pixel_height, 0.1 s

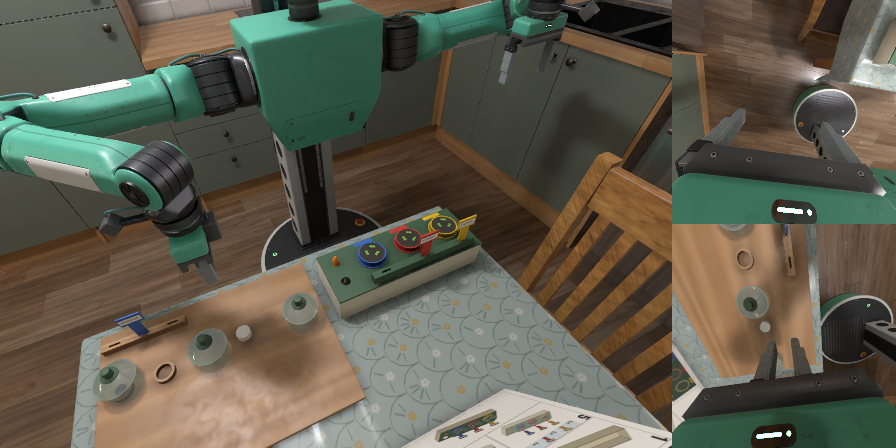R -251 464 360, 1 100 1, -40 0 92, 21. L 433 350 835, 1 100 0, -91 1 -42, 110. Camera 635, -4 71 70, 100 6 0

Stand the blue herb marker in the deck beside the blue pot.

R177277168500500500501 L523072285500500500500
